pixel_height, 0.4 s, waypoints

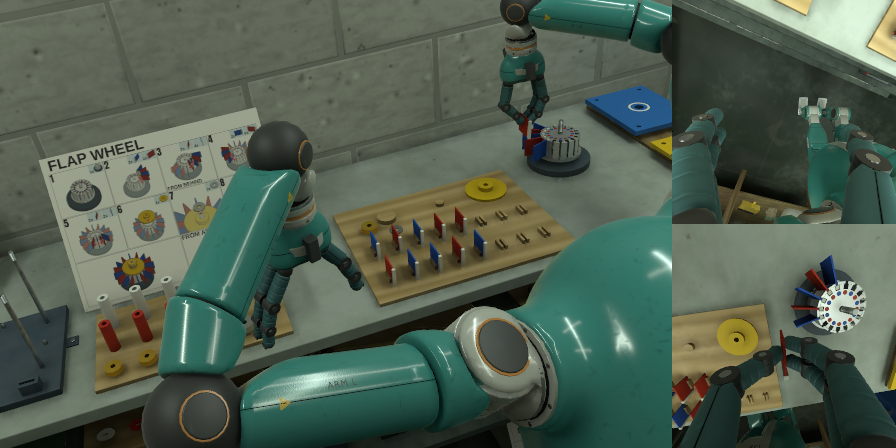R 313 626 1216, 7 100 2, 98 -8 20, 0, tips 0 -8 145, 12 7 146, -12 7 146. L -108 569 634, 0 100 0, 82 0 58, 126, tips 0 75 145, 12 -74 147, -12 -74 147. Base. Camera 777, -7 57 82, 99 13 0

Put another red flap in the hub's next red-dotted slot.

R547096140501506500500t500509496i500494497m500494497 L310305208 B500500500
